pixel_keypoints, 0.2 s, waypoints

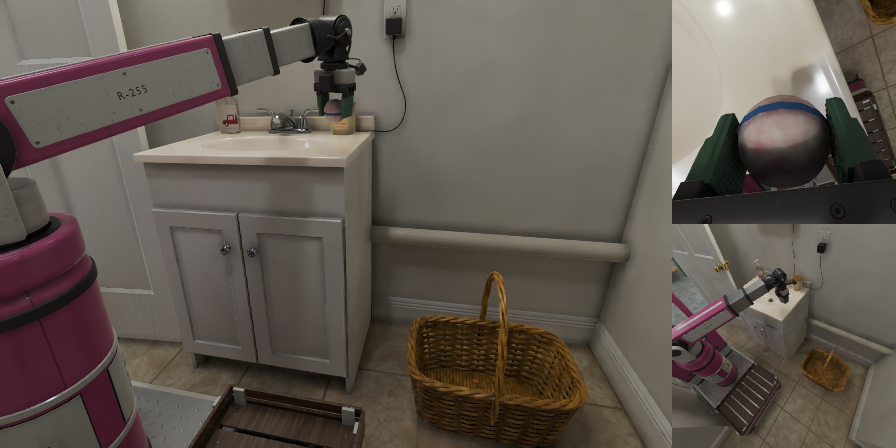R -2 -295 962, 2 88 47, 84 24 -48, 59. Camera 979, -3 -93 -37

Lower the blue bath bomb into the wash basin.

R474263535466333532487337539
